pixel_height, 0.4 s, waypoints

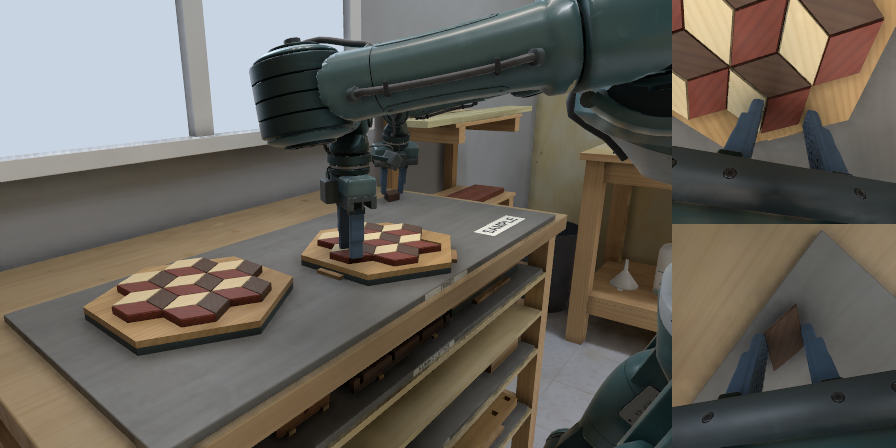R 140 273 1258, -3 97 24, 99 -1 17, 35. L 18 259 762, 0 100 0, 32 0 -95, 41. Base. Camera 314, -1 28 96, 100 2 0

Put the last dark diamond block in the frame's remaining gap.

R392176074500496500466 L342227090 B500500500
